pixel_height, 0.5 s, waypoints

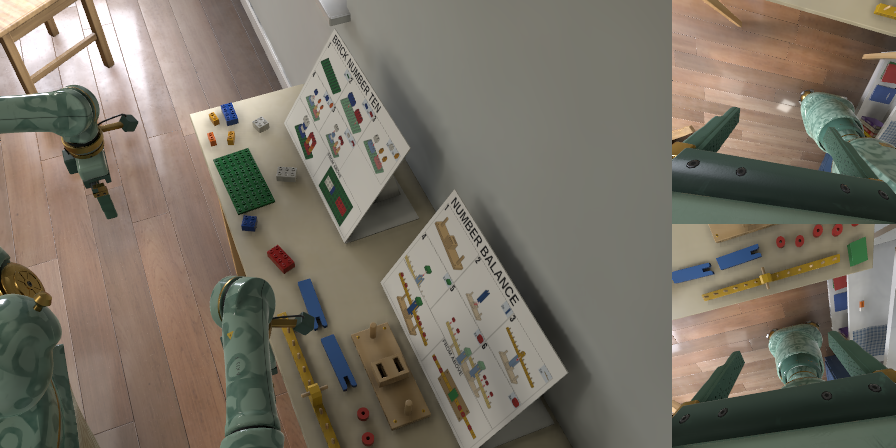R -148 1092 517, 0 100 0, 34 0 -94, 110. L -462 1062 877, 0 100 0, 34 0 -94, 110. Base. Camera 1374, -2 80 60, 100 2 0

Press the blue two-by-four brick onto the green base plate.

R258367282 L105185305497504495500
